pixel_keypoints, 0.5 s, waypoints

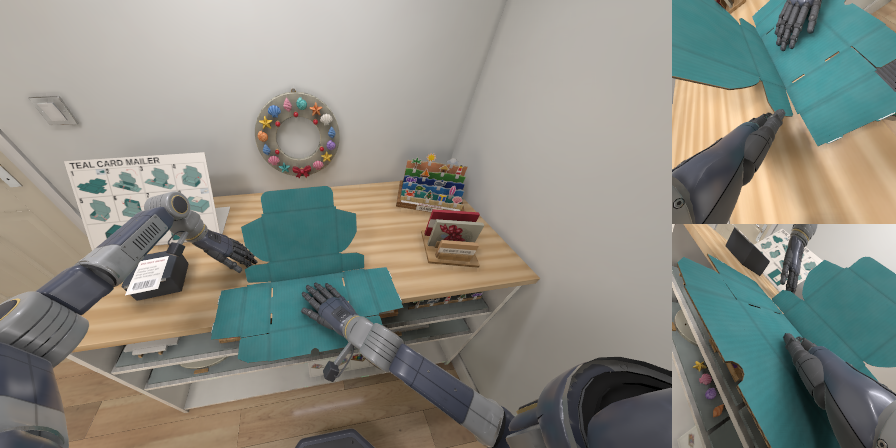R -27 278 666, -17 52 83, -62 -71 32, 30, tips 55 104 74, 27 144 97, 4 154 102, -18 145 97, -40 123 85. L -357 137 703, -33 77 55, -89 -6 -45, 30, tips 56 -104 75, 27 -143 97, 4 -153 101, -18 -145 97, -40 -123 85. Base. Camera 1430, 0 -74 -67

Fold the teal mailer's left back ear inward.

R496631510495654509488639503t500500500i500496504m501491509r500500500l500501499 L382535464371579470386578465t501500500i500501501m500500500r500500500l500499500 B500500500
